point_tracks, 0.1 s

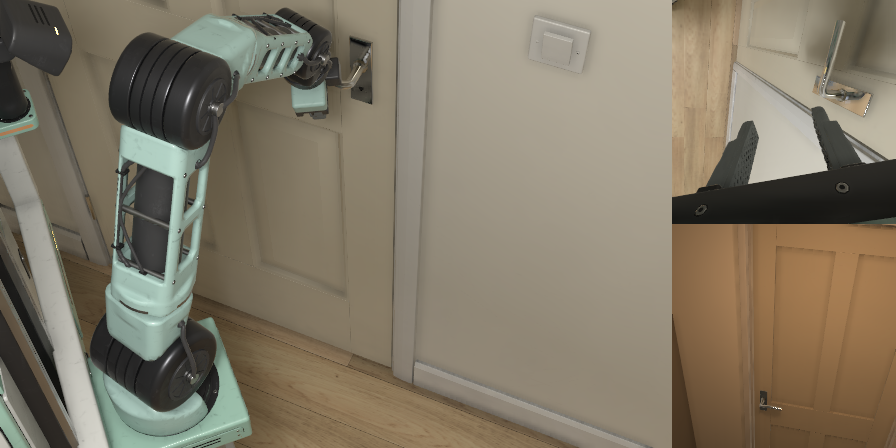R -28 -197 1692, 11 18 98, -6 -98 19, 52. Camera 2385, -3 -59 -81
0: (305.5, 67.5, 1.574)
1: (317.7, 115.8, 1.685)
2: (315.1, 70.2, 1.698)

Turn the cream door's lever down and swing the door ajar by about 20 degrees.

0: (280.4, 76.4, 1.594)
1: (296.4, 113.5, 1.710)
2: (298.0, 66.7, 1.713)
